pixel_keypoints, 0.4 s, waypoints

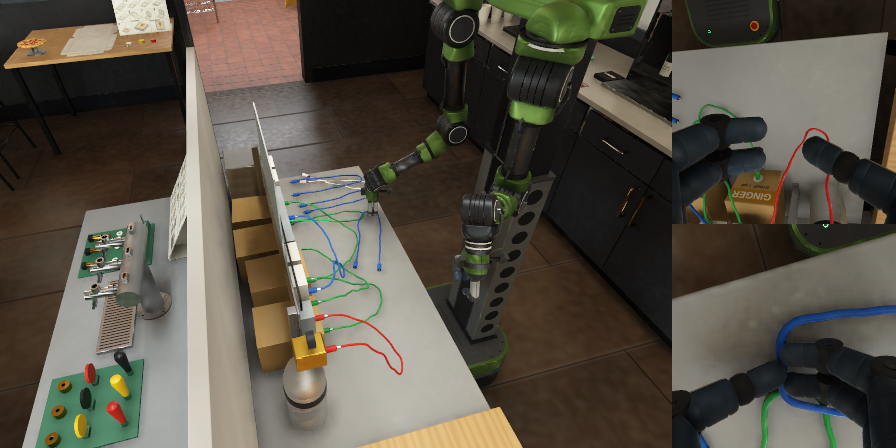R 153 -51 1889, 2 75 66, 8 66 -75, 0, tips 0 -7 128, 12 6 131, -12 6 131. L 332 163 1132, -3 63 77, 8 77 -63, 23, tips 0 21 130, 12 -19 131, -12 -19 130. Base. Camera 1229, -2 -75 -66

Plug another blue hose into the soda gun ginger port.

R535448500532475508535487492t500479502i500521500m500521500 L637552500627600502623583498t500500500i500500500m500500500
